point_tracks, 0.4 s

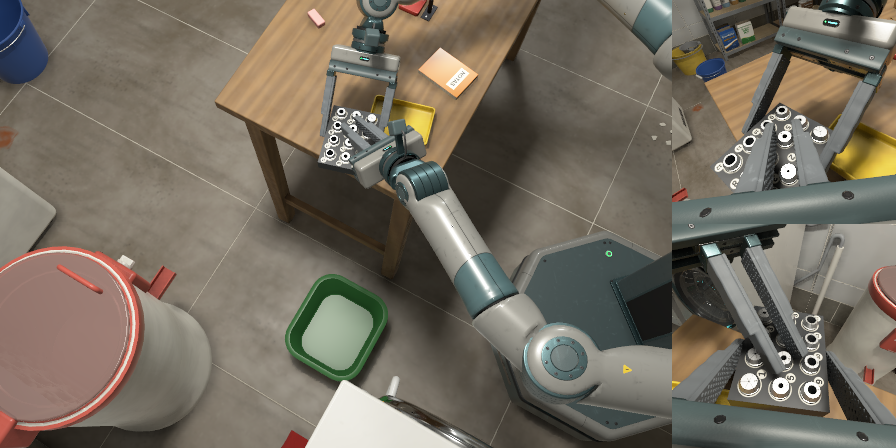R 31 -176 1197, -18 92 34, -97 -22 9, 100. L 34 -190 1177, -41 -50 76, 86 -49 14, 20. Camera 1136, -3 -32 -95
0: (361.9, 73.8, 1.156)
1: (379.9, 140.9, 1.191)
2: (321.1, 128.5, 1.203)
10: (381.3, 151.0, 1.086)
11: (361.0, 121.0, 1.180)
12: (343.5, 130.6, 1.175)

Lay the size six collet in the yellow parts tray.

0: (362.1, 73.1, 1.155)
1: (377.2, 139.7, 1.190)
2: (324.0, 128.5, 1.200)
10: (382.0, 149.1, 1.079)
11: (357.1, 121.5, 1.171)
12: (348.3, 126.3, 1.168)
